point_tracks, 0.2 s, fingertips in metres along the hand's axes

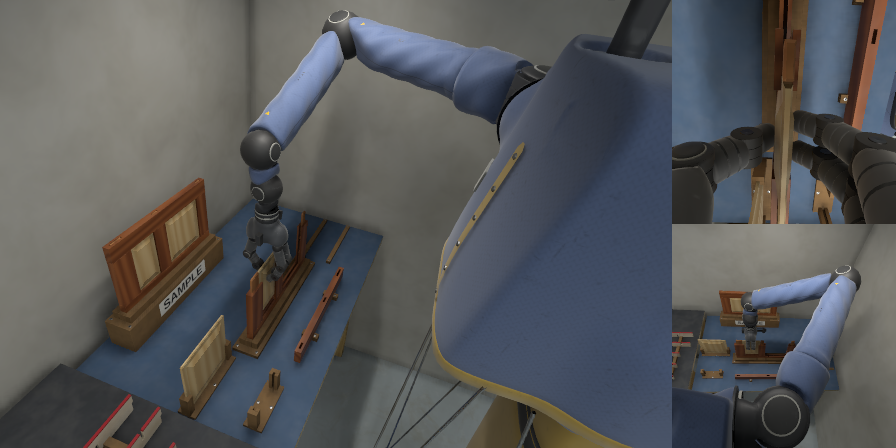R -189 128 1106, -9 82 57, 94 26 -23, 9, tips 0 -17 176, 15 14 178, -15 15 178. Base. Camera 972, 11 -81 -58
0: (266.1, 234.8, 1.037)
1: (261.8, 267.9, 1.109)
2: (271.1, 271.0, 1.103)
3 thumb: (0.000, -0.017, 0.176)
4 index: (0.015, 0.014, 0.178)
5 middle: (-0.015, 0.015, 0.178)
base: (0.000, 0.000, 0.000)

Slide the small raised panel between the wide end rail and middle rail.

0: (266.3, 242.4, 1.051)
1: (263.2, 275.2, 1.121)
2: (269.6, 277.3, 1.117)
3 thumb: (0.000, 0.004, 0.166)
4 index: (0.015, -0.005, 0.170)
5 middle: (-0.015, 0.001, 0.172)
